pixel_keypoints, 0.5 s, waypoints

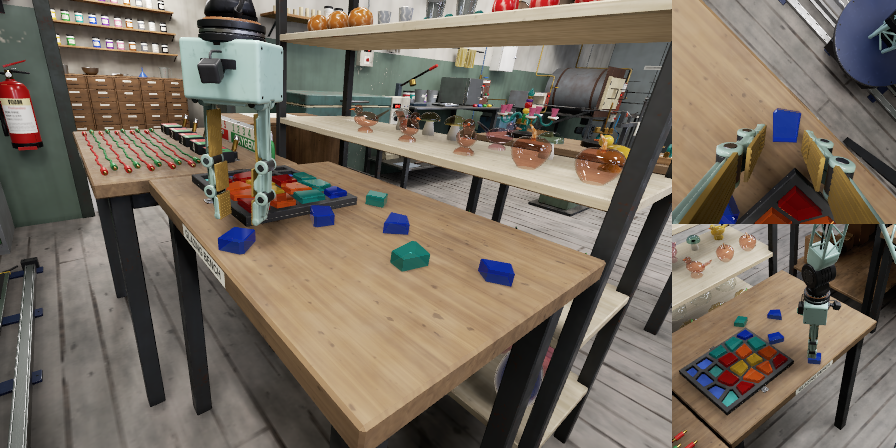R -157 -31 577, -6 92 38, -96 -16 23, 54. Camera 1073, 6 -92 -38

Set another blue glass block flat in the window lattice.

R402390524424502523388492521
